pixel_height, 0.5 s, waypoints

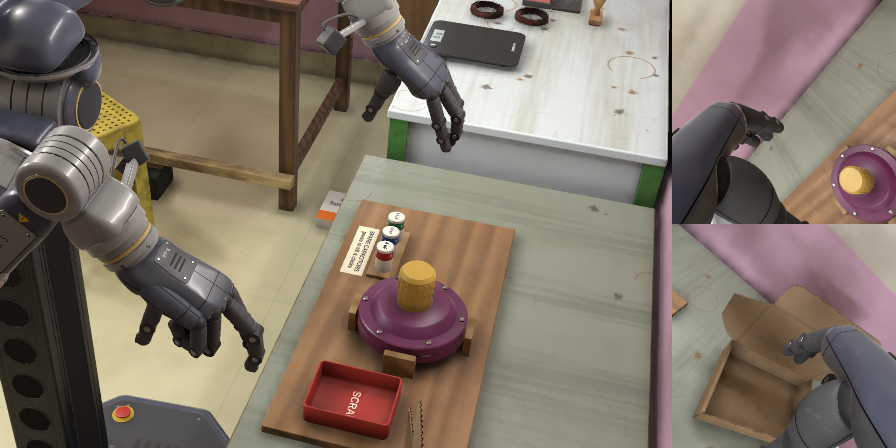R -114 718 726, 0 100 0, 98 0 -19, 96, tips 15 -12 123, 24 105 124, 6 106 125, -10 40 66, -21 39 60. L 128 699 1137, -1 99 17, -90 -8 42, 96, tips 15 12 123, 21 -106 124, 4 -106 125, -13 -107 122, -28 -104 102. Base. Camera 1123, 3 61 79, 100 -4 0

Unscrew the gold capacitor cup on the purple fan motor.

R197344406t500500500i499500500m500500500r500500500l500500499 L419134406529553507500 B500500500
